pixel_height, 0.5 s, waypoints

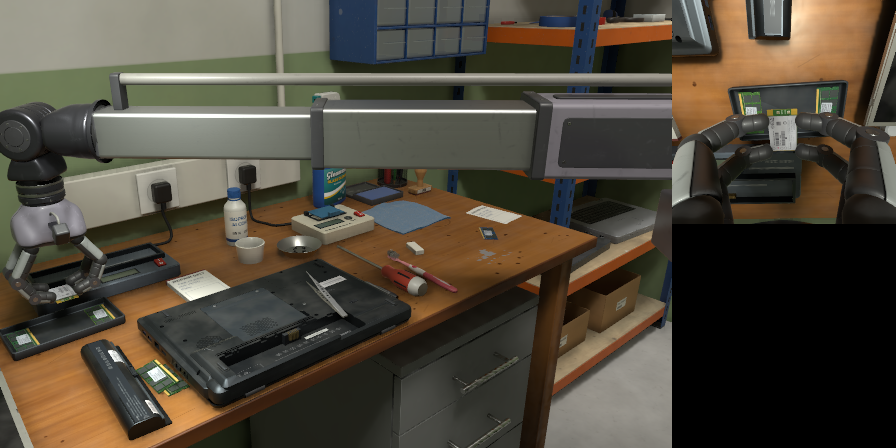R -410 406 775, 0 100 0, -78 0 -63, 24, tips 18 -21 130, 18 19 131, -18 19 131, -18 -20 131. Camera 463, 0 36 93, 100 1 0

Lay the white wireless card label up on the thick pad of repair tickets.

R188259058500501500485t500502499i500494497m500494498r500507497
